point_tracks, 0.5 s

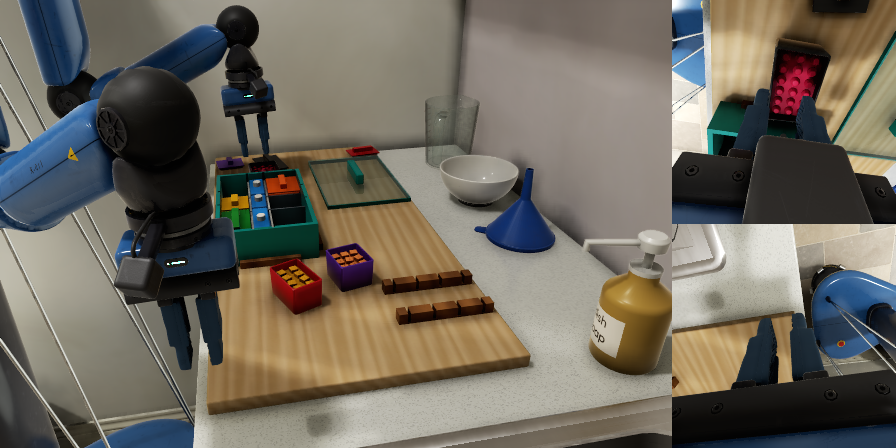R -129 119 509, 7 90 43, -98 14 -14, 17. L -159 -150 1051, 7 89 45, 97 -17 18, 29. Base. Camera 445, -2 -89 -45
0: (174.8, 235.0, 0.458)
1: (219.1, 344.2, 0.512)
2: (179.1, 350.9, 0.507)
10: (245.2, 85.4, 0.998)
11: (266.5, 145.1, 1.056)
12: (241.4, 148.6, 1.047)
base: (0.000, 0.000, 0.000)

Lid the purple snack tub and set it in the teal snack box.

0: (175.5, 235.5, 0.458)
1: (219.7, 344.8, 0.512)
2: (179.7, 351.4, 0.506)
10: (223.7, 88.1, 1.116)
11: (241.3, 142.0, 1.176)
12: (218.5, 144.6, 1.163)
